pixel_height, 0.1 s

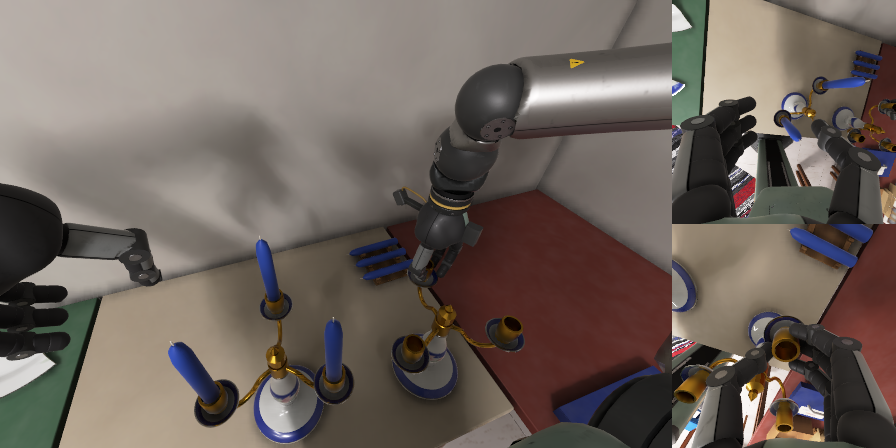R 167 411 348, -1 100 0, 69 1 72, 24, tips 0 -19 144, 23 15 145, 0 23 147, -23 12 144. L -214 219 155, 1 94 34, 89 -17 42, 64, tips 0 42 145, 23 -40 147, 0 -40 147, -23 -40 147. Base. Camera 621, 0 66 75, 100 0 0

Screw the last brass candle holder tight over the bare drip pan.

R424267210499556500485t500514495i500496498m500487497r500500500 L096293402500500500501t500500500i500500500m500500500r500501500 B500500500
